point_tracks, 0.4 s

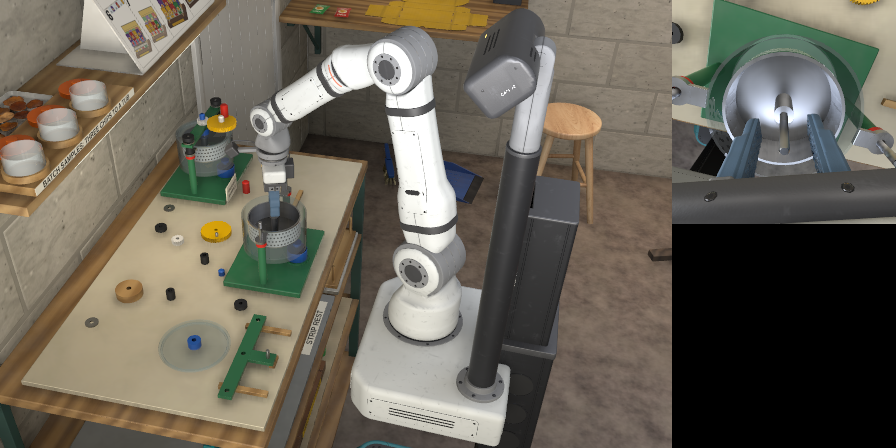R -139 -44 1710, -2 80 60, -14 -60 79, 40. Base. Camera 1166, 1 -80 -60
0: (271.8, 158.2, 1.638)
1: (274.1, 211.4, 1.687)
2: (272.1, 195.9, 1.734)
base: (0.000, 0.000, 0.000)

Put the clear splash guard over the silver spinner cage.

0: (264.0, 139.8, 1.583)
1: (266.7, 195.5, 1.631)
2: (265.5, 179.9, 1.679)
